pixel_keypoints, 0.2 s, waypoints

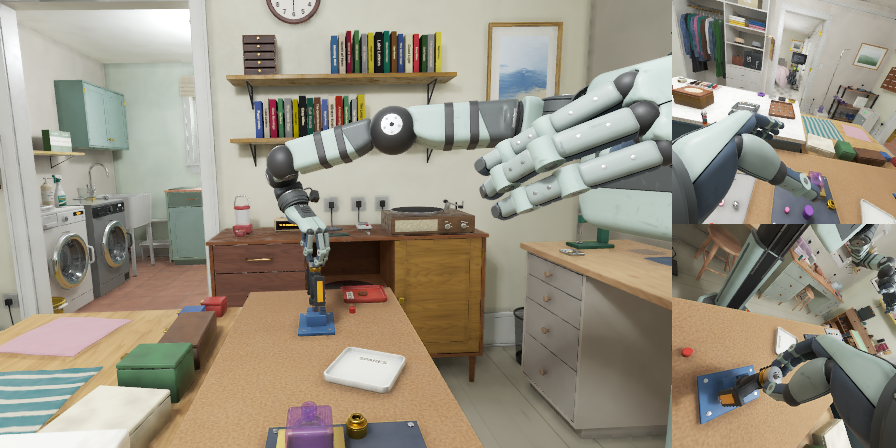R -44 75 852, 2 99 15, 62 11 -78, 18, tips 14 21 105, 21 52 106, 5 51 105, -8 36 47. L 133 -32 253, -41 37 83, 89 -4 46, 81, tips 13 10 103, 18 -89 104, 3 -89 105, -11 -90 102. Base. Camera 338, -2 -99 -14

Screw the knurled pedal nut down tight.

R475467501474552493480555507t500508498i499494498m500497499r500500500 L913192501 B500500500
